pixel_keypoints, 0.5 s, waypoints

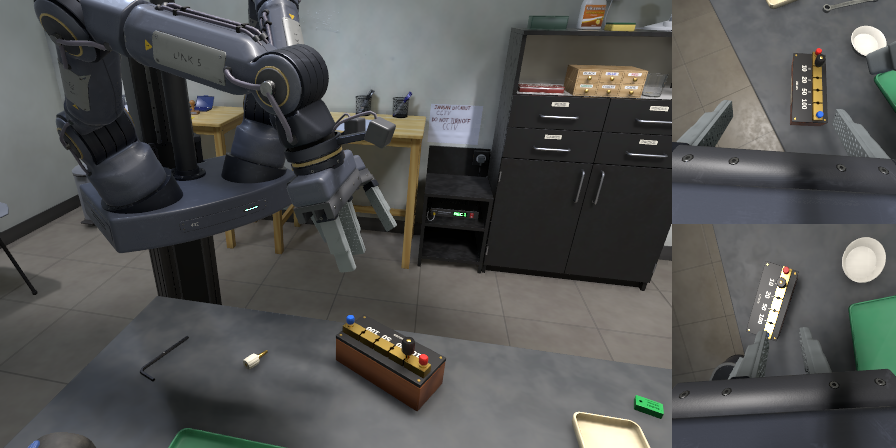R 19 38 566, 31 89 34, -32 44 -84, 34. L 45 17 686, 48 87 -7, -69 32 -65, 110. Camera 1272, 0 -90 -43

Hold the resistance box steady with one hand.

R527512533563609528561645526 L476516485494637449549581460
